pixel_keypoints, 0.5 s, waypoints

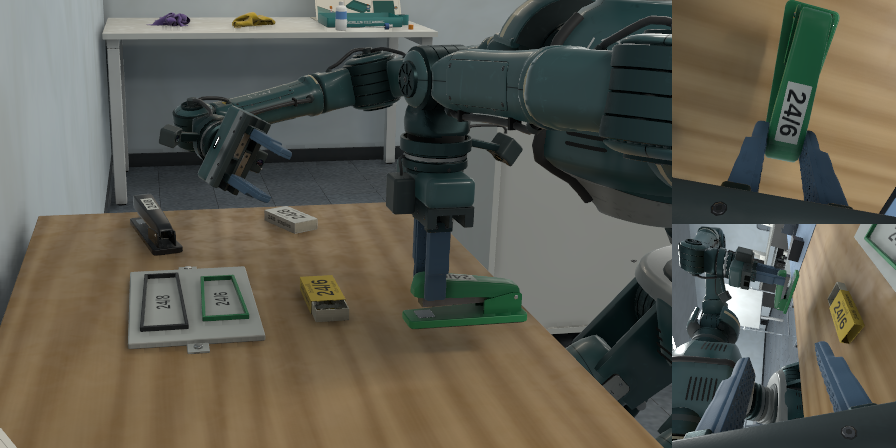R -87 -67 1292, 58 37 -72, -44 89 10, 54. L 95 59 995, -2 96 28, 22 28 -94, 27. Base. Camera 445, 1 -96 -29

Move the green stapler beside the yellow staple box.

R397395505468426527430480509 L538355673532507677539495660 B500500500
